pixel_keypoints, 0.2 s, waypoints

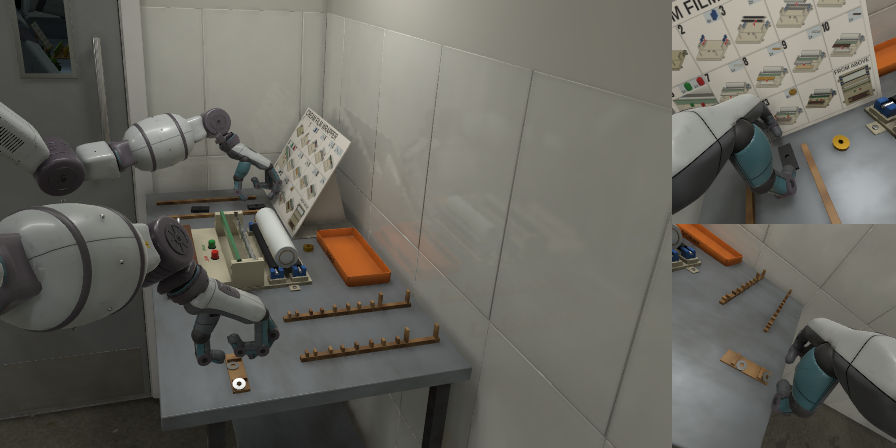R -165 227 996, -5 92 38, 95 -7 29, 19, tips 24 31 133, 25 86 135, 9 54 93. L -234 -78 1800, 1 98 19, -94 8 -33, 37, tips 22 -18 142, 23 -97 144, 9 -54 93. Base. Camera 1476, 5 -92 -39

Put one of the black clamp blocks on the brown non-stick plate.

R399609501386706500413700502t500499499i500500500m500500500 L420407500411468501433465502t500500500i500500500m500500500 B500500500
